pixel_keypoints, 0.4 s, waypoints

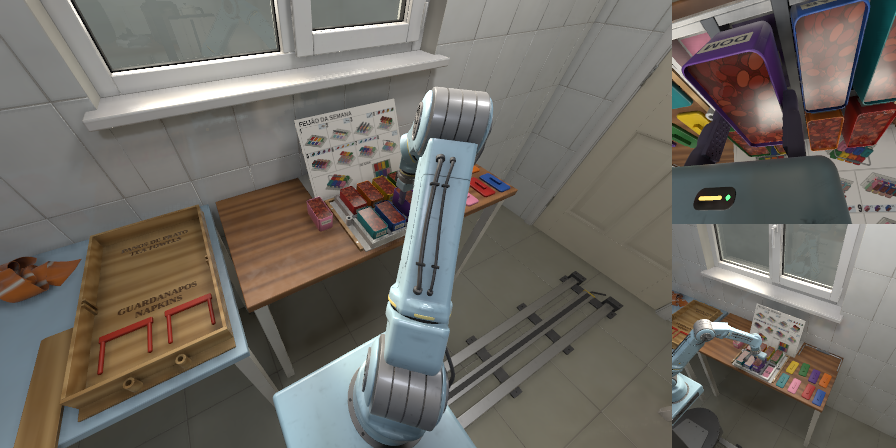R 221 -79 857, -1 69 72, -89 33 -32, 53. Base. Camera 661, 0 -69 -72

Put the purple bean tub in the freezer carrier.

R572421510572462507557470511 B500500500
